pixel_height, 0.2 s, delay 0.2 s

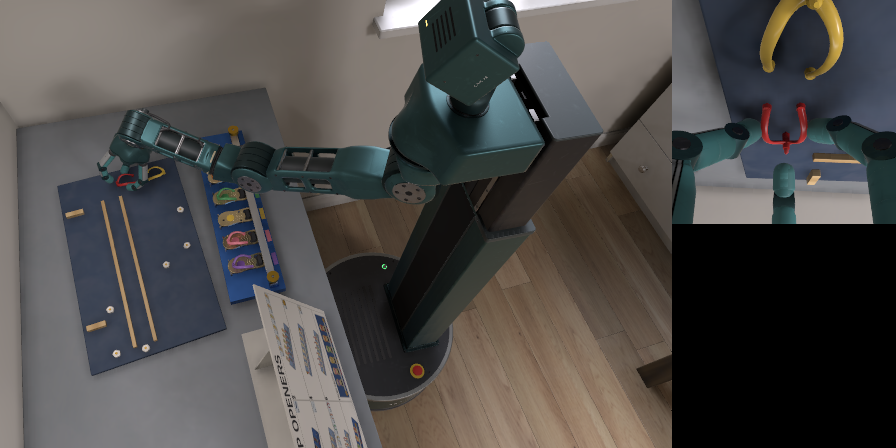R -442 1099 726, -42 88 -21, 0 -23 -97, 39, tips 0 -29 153, 25 15 153, -23 13 152. Base. Camera 1135, 7 87 49, 100 -9 0

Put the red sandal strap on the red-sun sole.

R121177036500500500482t500505498i494497498m503498499 B500500500
